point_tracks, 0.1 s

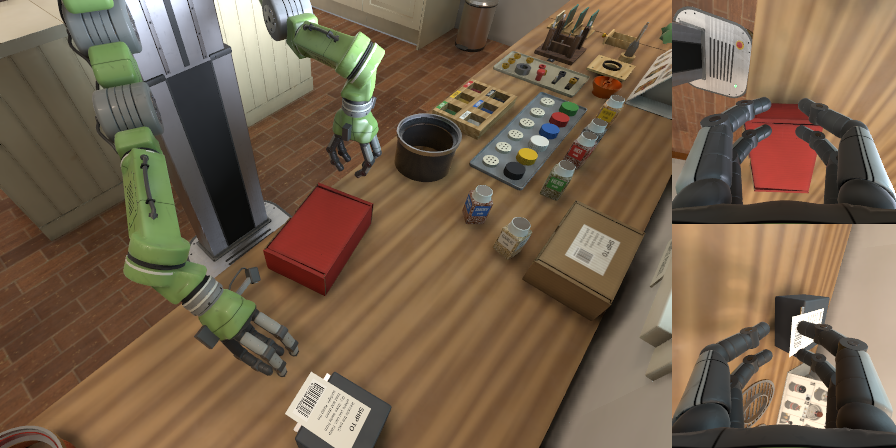R -95 223 624, 66 69 29, 61 -26 -75, 30, tips 18 -23 147, 18 23 146, -18 23 146, -18 -23 147. L 40 -139 883, -1 63 78, 88 38 -29, 30, tips 18 23 147, 18 -23 146, -18 -23 147, -18 23 146. Base. Camera 727, 0 -64 -77
0: (223.4, 312.6, 0.589)
1: (270.2, 357.8, 0.643)
2: (285.0, 358.1, 0.605)
3: (0.018, -0.023, 0.147)
4: (0.018, 0.023, 0.146)
5: (-0.018, 0.023, 0.146)
6: (-0.018, -0.023, 0.147)
10: (354.7, 120.4, 0.790)
11: (361.5, 167.1, 0.876)
12: (342.5, 160.1, 0.890)
13: (0.018, 0.023, 0.147)
14: (0.018, -0.023, 0.146)
15: (-0.018, -0.023, 0.147)
16: (-0.018, 0.023, 0.146)
base: (0.000, 0.000, 0.000)

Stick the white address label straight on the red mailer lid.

0: (228.0, 330.3, 0.592)
1: (274.6, 375.8, 0.641)
2: (287.7, 378.7, 0.601)
3: (0.018, -0.023, 0.146)
6: (-0.018, -0.023, 0.146)
10: (354.9, 121.0, 0.790)
11: (361.6, 167.5, 0.876)
12: (342.6, 160.4, 0.890)
14: (0.018, -0.023, 0.147)
16: (-0.018, 0.023, 0.147)
